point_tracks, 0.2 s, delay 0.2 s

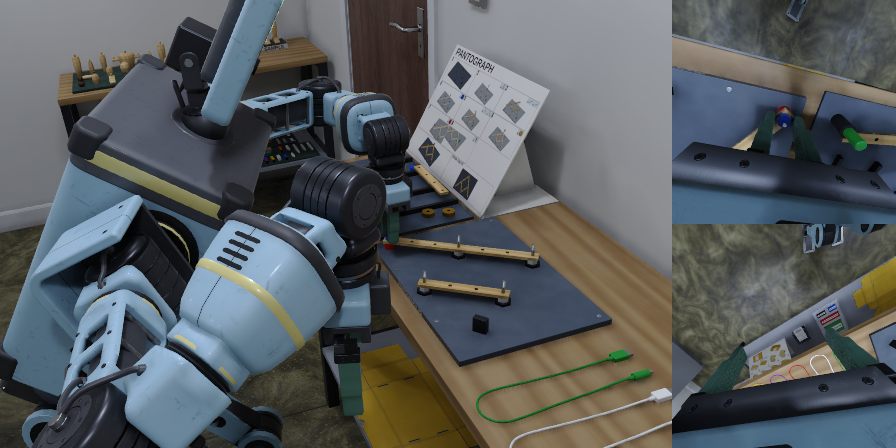R 19 156 784, 8 88 47, 3 -48 88, 110. L 108 18 1422, 7 87 48, -30 -44 85, 26. Base. Camera 744, -8 -87 -48
0: (344.3, 273.0, 0.727)
1: (352.0, 406.1, 0.726)
2: (352.6, 328.9, 0.841)
10: (386.8, 177.8, 1.364)
11: (384.9, 226.9, 1.441)
12: (393.2, 237.2, 1.402)
base: (0.000, 0.000, 0.000)

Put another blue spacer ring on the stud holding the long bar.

10: (386.9, 158.3, 1.358)
11: (385.5, 208.6, 1.435)
12: (392.6, 218.6, 1.395)
